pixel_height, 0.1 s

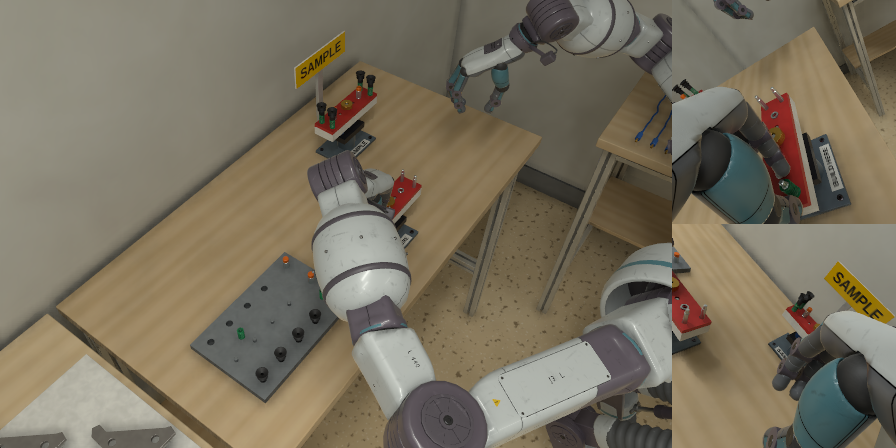R 315 884 1146, 0 100 0, -98 0 19, 40, tips 22 27 153, 34 88 155, 9 89 154. L 74 968 862, 1 100 3, -45 3 -89, 12, tips 22 -35 153, 23 -81 155, 9 -54 92. Camera 1123, 0 75 66, 100 0 0

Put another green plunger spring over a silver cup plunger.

R475103239500500500501t500500500m500500500 L370215178500497500499t500500500i500500500m500500499
